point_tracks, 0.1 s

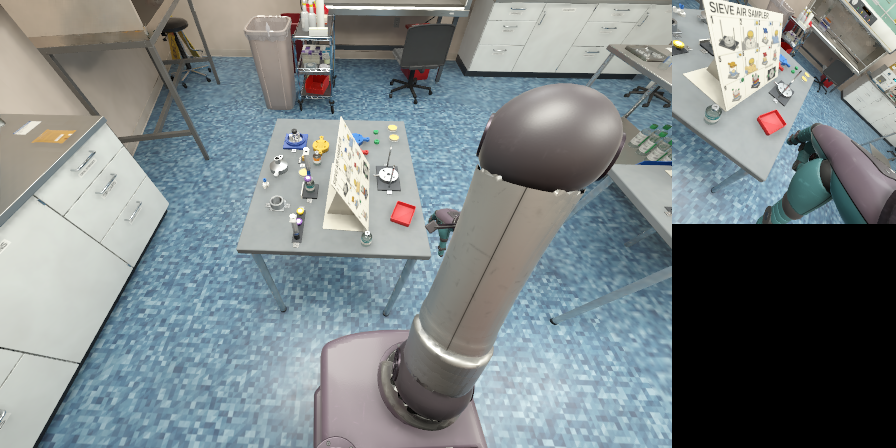R 303 36 782, 0 60 80, -4 -80 60, 71, tips 15 -12 123, 16 105 124, 6 43 79, -10 39 71, -21 38 66. Base. Camera 1748, 0 -59 -80
0: (448.8, 209.6, 0.685)
1: (439.0, 247.8, 0.755)
2: (430.9, 222.8, 0.809)
3: (0.015, -0.012, 0.123)
4: (0.016, 0.105, 0.124)
5: (0.006, 0.043, 0.079)
6: (-0.010, 0.039, 0.071)
7: (-0.021, 0.038, 0.066)
base: (0.000, 0.000, 0.000)

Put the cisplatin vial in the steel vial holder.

0: (448.8, 209.6, 0.685)
1: (438.9, 247.7, 0.755)
2: (430.9, 222.9, 0.809)
4: (0.015, 0.104, 0.124)
5: (0.006, 0.043, 0.074)
6: (-0.010, 0.040, 0.066)
7: (-0.021, 0.039, 0.060)
